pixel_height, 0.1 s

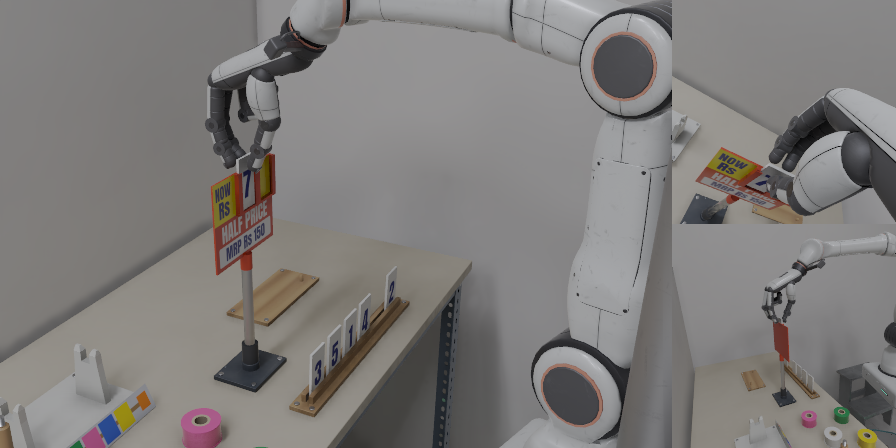R -133 397 1129, -6 100 5, -83 -8 55, 14, tips 21 48 176, 33 83 178, 9 83 178, -14 59 83, -32 59 76. Base. Camera 771, 0 41 91, 100 -1 0

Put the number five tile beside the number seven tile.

R243155374500500500501t501501500i500501500m500500500r500499505l502497506 B500500500
